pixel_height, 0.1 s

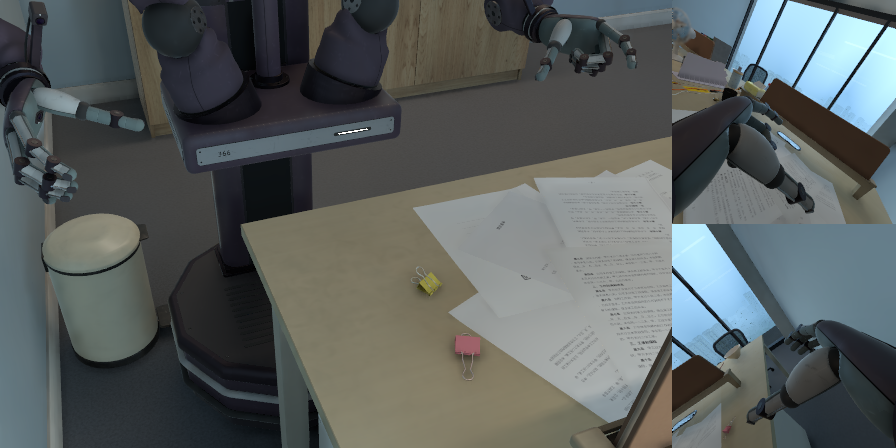R -273 368 675, 89 35 -29, -29 -7 -96, 114, tips 28 -17 140, 21 115 139, 4 112 141, -13 111 136, -28 111 118. L 394 385 977, -12 31 -94, -95 24 20, 82, tips 15 25 137, 15 -109 141, 7 -35 80, -9 -32 70, -22 -31 63. Camera 633, 0 57 82, 100 0 0

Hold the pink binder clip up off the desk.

R103149265500500500457t562597466i505540475m500541490r497534489l494513491 Lt500500500i500500500m500499499r500500500l500500500
